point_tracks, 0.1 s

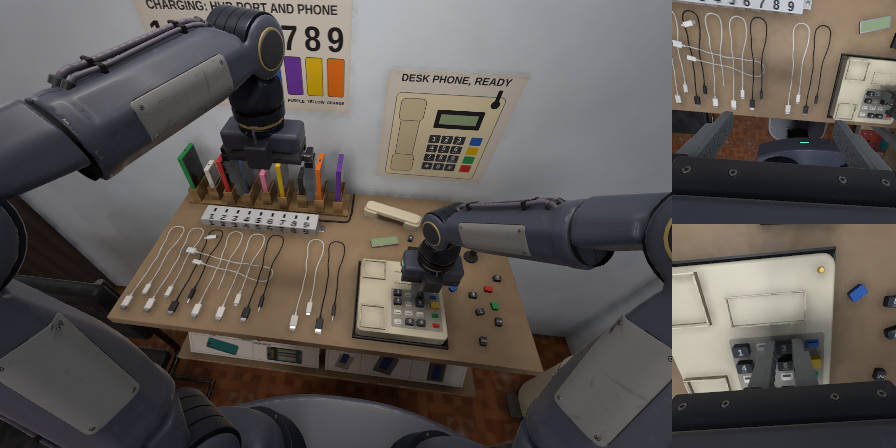R 188 151 666, 0 66 75, 99 9 -7, 17. L -103 -59 511, 0 66 75, 99 9 -8, 110. Base. Camera 1511, 0 -66 -75
0: (432.8, 260.3, 0.576)
1: (411.0, 290.1, 0.667)
2: (427.8, 291.9, 0.665)
10: (261.3, 124.6, 0.421)
11: (312.0, 191.6, 0.506)
12: (237.4, 185.6, 0.516)
base: (0.000, 0.000, 0.000)

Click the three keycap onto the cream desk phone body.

0: (433.0, 259.9, 0.575)
1: (407.7, 289.4, 0.667)
2: (431.4, 291.9, 0.663)
10: (261.3, 124.8, 0.421)
11: (311.9, 191.7, 0.506)
12: (237.3, 185.7, 0.516)
